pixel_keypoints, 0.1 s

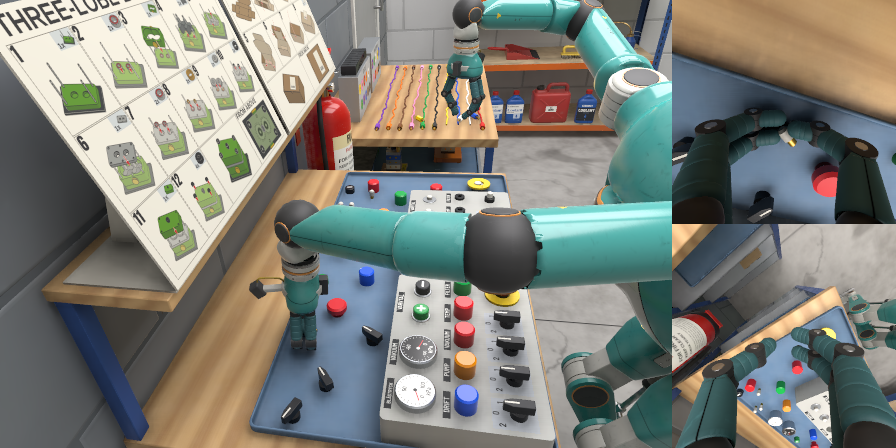R 324 -292 1230, 7 84 54, 75 31 -58, 16, tips 0 -17 146, 12 16 147, -12 16 147. L -54 199 832, 0 85 53, -6 -53 85, 3, tips 0 12 129, 12 -6 130, -12 -10 130. Base. Camera 1435, -8 -84 -54

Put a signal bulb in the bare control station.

R627259500615328502631333498t500500500i500500500m500500500 L466589500469663497469675503t500499500i500500500m500501500
